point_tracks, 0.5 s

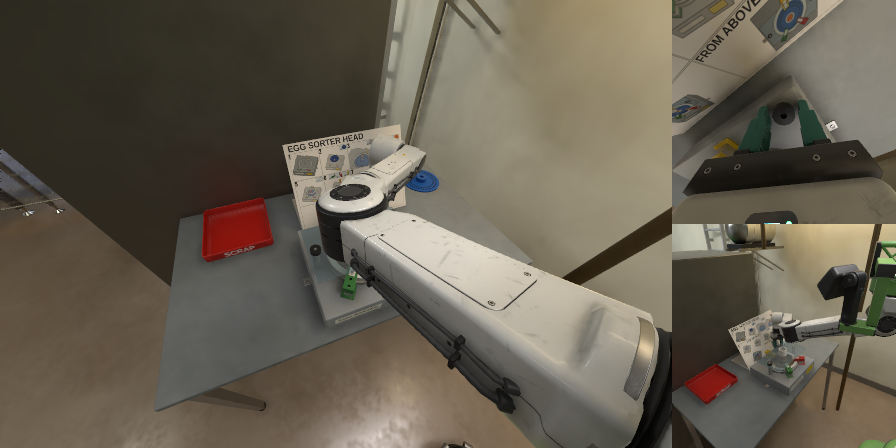R 133 -42 758, 1 67 74, 100 7 -7, 40. Base. Camera 1445, 0 -66 -75
0: (379.4, 182.1, 0.669)
1: (365.5, 210.0, 0.760)
2: (383.3, 211.1, 0.756)
base: (0.000, 0.000, 0.000)

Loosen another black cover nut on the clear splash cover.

0: (378.3, 159.3, 0.587)
1: (363.0, 192.4, 0.682)
2: (382.6, 195.9, 0.671)
